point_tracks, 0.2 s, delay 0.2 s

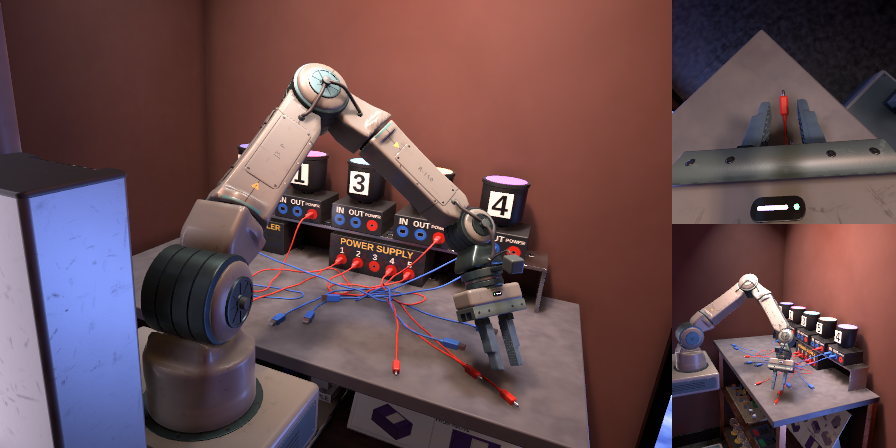R 279 224 786, 20 95 -25, -91 8 -42, 30. Base. Camera 502, 6 -95 -30
0: (484.5, 287.6, 0.816)
1: (515.9, 356.4, 0.796)
2: (493.0, 362.3, 0.776)
base: (0.000, 0.000, 0.000)

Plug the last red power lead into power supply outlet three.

0: (485.8, 309.6, 0.822)
1: (516.9, 378.5, 0.801)
2: (494.0, 384.9, 0.781)
base: (0.000, 0.000, 0.001)
